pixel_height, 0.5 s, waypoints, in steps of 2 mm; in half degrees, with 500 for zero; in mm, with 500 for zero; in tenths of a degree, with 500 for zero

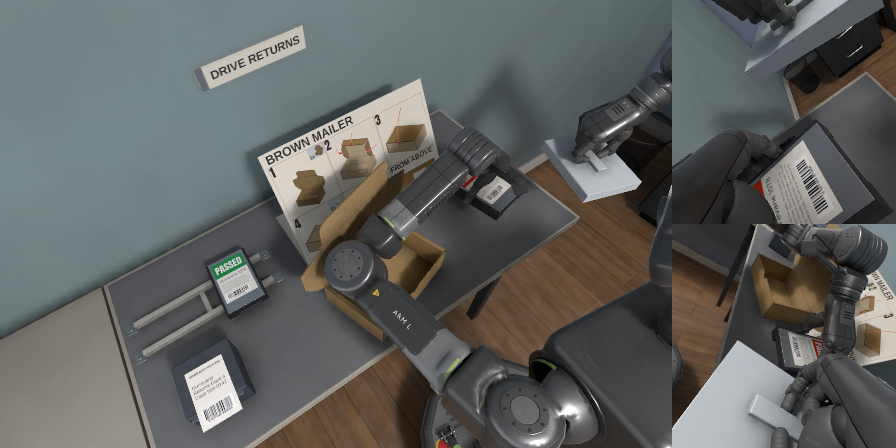R 484 642 574, 1 100 0, -98 1 -19, 7, tips 17 30 108, 19 59 109, 6 45 63, -10 43 56, -22 42 51. L 284 714 580, -5 99 10, -75 3 -66, 96, tips 16 12 123, 21 -100 125, 5 -100 125, -12 -100 122, -28 -93 108. Base. Camera 1644, -7 82 56, 100 8 0

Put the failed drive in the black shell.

R589159502500499500493t503520487i505475478m500500500r500499500l501500501 L487158461501511500486t497459501i499532501m500519500r501510501l500498500 B500500500
